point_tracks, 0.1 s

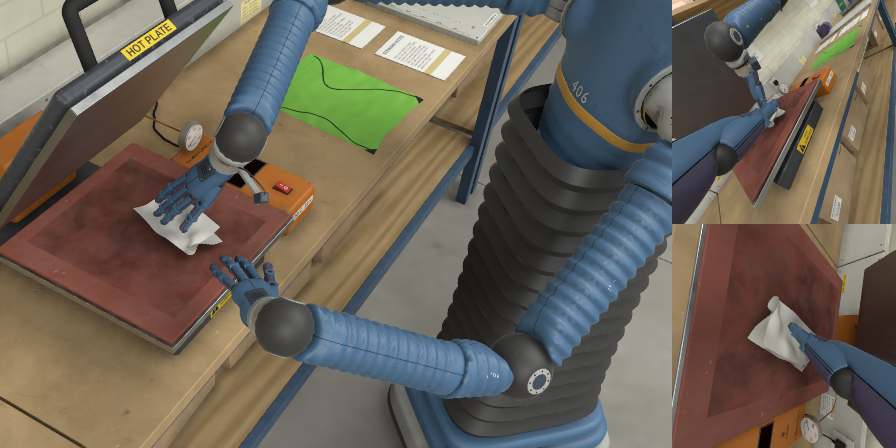R -212 -46 1716, 18 27 95, -95 31 9, 32, tips 62 120 84, 27 161 111, 5 173 118, -19 163 112. L -141 175 1507, -21 53 83, 37 82 -43, 31, tips 62 -120 84, 27 -161 111, 4 -172 118, -18 -159 117. Camera 2157, 11 -73 -68
0: (204.7, 179.4, 1.602)
1: (237.1, 194.9, 1.713)
2: (212.0, 203.2, 1.718)
3: (0.062, 0.120, 0.084)
4: (0.027, 0.161, 0.111)
5: (0.005, 0.173, 0.118)
6: (-0.019, 0.163, 0.112)
10: (261.5, 293.9, 1.408)
11: (256.6, 339.9, 1.496)
12: (246.6, 313.4, 1.518)
13: (0.062, -0.120, 0.084)
14: (0.027, -0.161, 0.111)
15: (0.004, -0.172, 0.118)
16: (-0.018, -0.159, 0.117)

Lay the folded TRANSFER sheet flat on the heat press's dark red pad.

0: (204.4, 179.7, 1.603)
1: (236.9, 195.0, 1.714)
2: (212.4, 203.3, 1.719)
5: (0.005, 0.172, 0.118)
10: (261.3, 293.6, 1.408)
11: (256.5, 339.6, 1.496)
12: (246.5, 313.1, 1.518)
16: (-0.019, -0.163, 0.112)
